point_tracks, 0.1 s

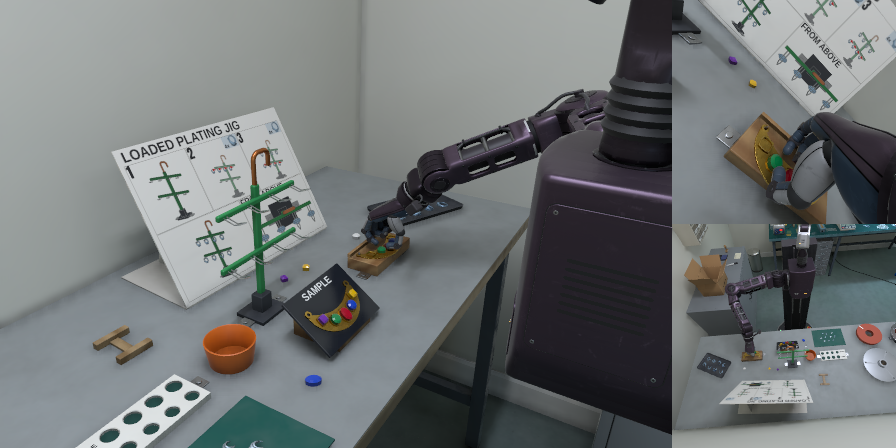R 95 48 1117, 0 91 42, -85 -22 48, 9, tips 14 24 90, 15 55 92, 5 37 62, -9 34 55, -18 33 50. Base. Camera 548, 0 -91 -42
0: (383.9, 191.3, 1.067)
1: (388.0, 248.1, 1.110)
2: (375.4, 244.7, 1.124)
3: (0.014, 0.024, 0.090)
4: (0.015, 0.055, 0.092)
5: (0.005, 0.037, 0.062)
6: (-0.009, 0.034, 0.055)
7: (-0.018, 0.033, 0.050)
base: (0.000, 0.000, 0.000)

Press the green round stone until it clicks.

0: (383.8, 191.2, 1.067)
1: (387.0, 247.7, 1.111)
2: (376.3, 244.8, 1.123)
3: (0.014, 0.027, 0.090)
4: (0.015, 0.050, 0.092)
base: (0.000, 0.000, -0.001)
